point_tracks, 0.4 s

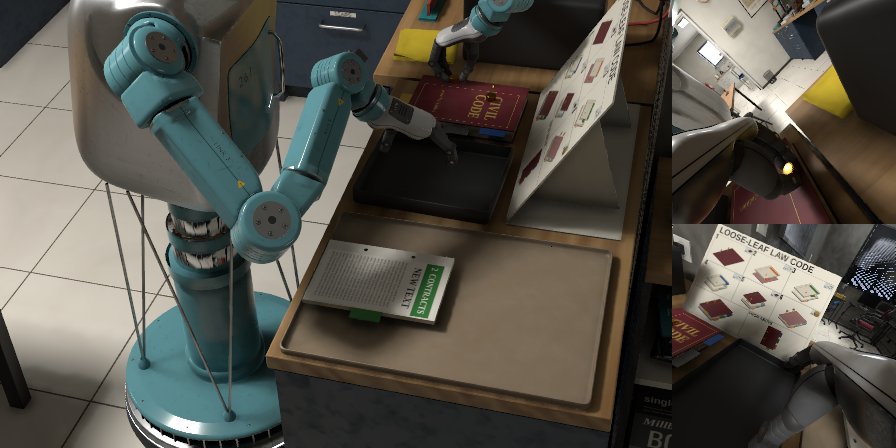R 139 -123 1792, 16 53 83, 94 17 -29, 96, tips 15 -12 123, 21 106 124, 4 106 125. L 236 -295 2086, 5 78 63, 94 17 -29, 16, tips 15 -32 124, 24 -63 126, 6 -63 125. Base. Camera 1143, -5 -78 -63
0: (409.3, 106.6, 1.692)
1: (384.1, 145.5, 1.809)
2: (449.8, 155.7, 1.775)
3: (0.015, -0.012, 0.123)
4: (0.021, 0.106, 0.124)
5: (0.004, 0.106, 0.125)
10: (455.4, 19.6, 2.011)
11: (463.2, 75.1, 2.081)
12: (445.4, 72.8, 2.091)
13: (0.015, -0.032, 0.124)
14: (0.024, -0.063, 0.126)
15: (0.006, -0.063, 0.125)
base: (0.000, 0.000, 0.000)

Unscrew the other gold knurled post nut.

0: (409.3, 106.7, 1.692)
1: (384.0, 145.6, 1.809)
2: (449.7, 155.8, 1.775)
10: (455.5, 19.4, 2.010)
11: (459.3, 73.9, 2.084)
12: (449.2, 73.5, 2.087)
13: (0.016, -0.046, 0.120)
14: (0.023, -0.054, 0.123)
15: (0.006, -0.056, 0.123)
